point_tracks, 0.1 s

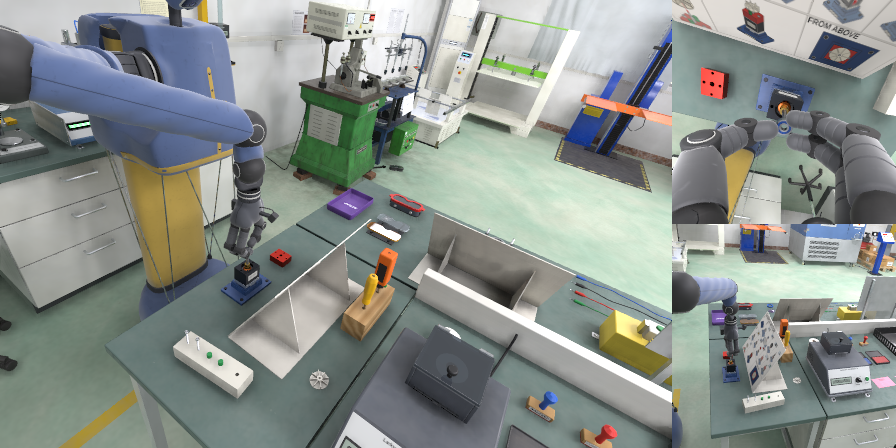R -257 74 1016, -16 81 57, -37 48 -79, 9, tips 0 -18 159, 15 12 161, -15 14 161. Base. Camera 826, 15 -81 -57
0: (247.3, 214.4, 0.948)
1: (249.2, 245.8, 1.028)
2: (243.6, 251.1, 1.005)
3: (0.000, -0.018, 0.159)
4: (0.015, 0.012, 0.161)
5: (-0.015, 0.014, 0.161)
base: (0.000, 0.000, 0.000)

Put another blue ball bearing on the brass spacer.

0: (247.6, 215.1, 0.948)
1: (248.7, 247.2, 1.024)
2: (244.8, 251.0, 1.008)
3: (0.000, -0.016, 0.157)
4: (0.015, 0.011, 0.160)
5: (-0.015, 0.011, 0.159)
